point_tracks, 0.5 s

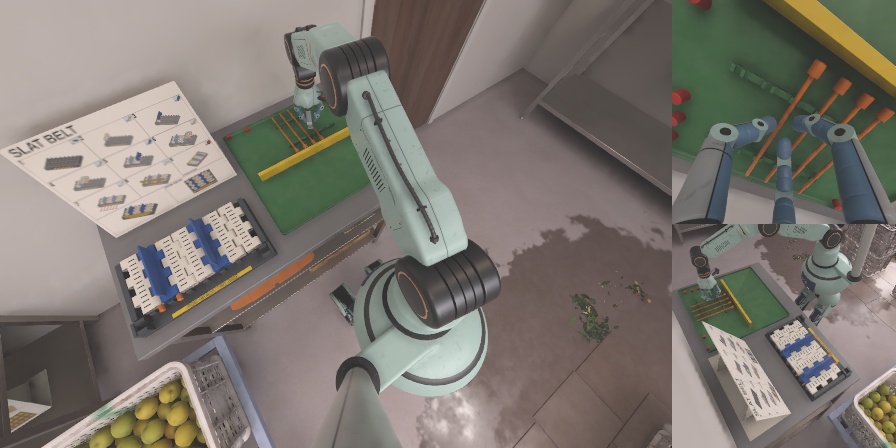R -97 -390 849, 0 38 92, -83 52 -22, 22, tips 0 -19 146, 17 10 147, -16 9 146. Base. Head -34 68. Camera 1481, 0 -38 -92
0: (305.5, 90.8, 0.738)
1: (313.9, 117.9, 0.854)
2: (304.6, 122.5, 0.845)
3: (0.000, -0.019, 0.146)
4: (0.017, 0.010, 0.147)
5: (-0.016, 0.009, 0.146)
base: (0.000, 0.000, 0.000)
head: (-0.588, 1.181)

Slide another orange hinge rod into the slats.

0: (305.8, 95.7, 0.754)
1: (314.0, 121.7, 0.870)
2: (305.1, 126.1, 0.861)
3: (0.000, -0.017, 0.146)
4: (0.015, 0.008, 0.147)
5: (-0.014, 0.008, 0.146)
head: (-0.586, 1.180)
